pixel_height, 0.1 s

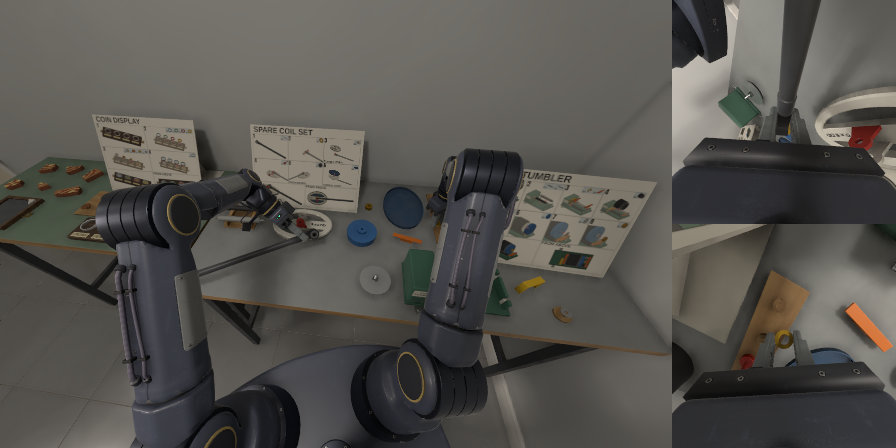R 368 611 534, 6 100 -4, -90 4 -43, 25. L -103 555 427, 66 71 -25, -34 58 75, 17. Base. Camera 650, 0 76 65, 100 0 0

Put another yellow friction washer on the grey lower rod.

R434222039500466503475 L302235095500500500483 B500500500
